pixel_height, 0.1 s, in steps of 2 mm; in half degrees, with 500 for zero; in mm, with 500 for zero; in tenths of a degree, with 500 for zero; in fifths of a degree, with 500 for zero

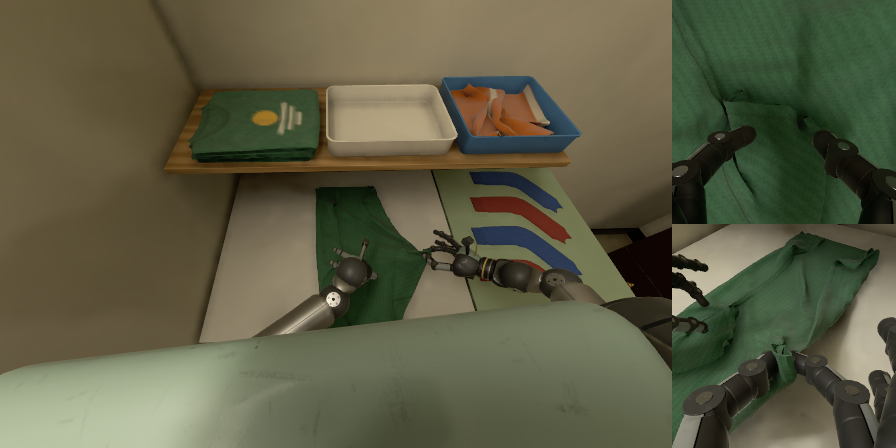R 296 691 307, -71 50 50, 62 10 78, 0, tips 0 -11 146, 23 78 145, 0 6 147, -23 77 145. L 80 759 283, 19 90 39, 89 1 -45, 44, tips 0 32 145, 23 -103 129, 0 -30 147, -23 -97 134. Base. Head -6 59. Camera 1596, 0 86 52, 100 0 0

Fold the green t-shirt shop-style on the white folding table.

R427252453500500500501t500535476i500500500m500452460r500500500 L362269415500501500501t500500500i500500500m500500500r500496497 B500500500
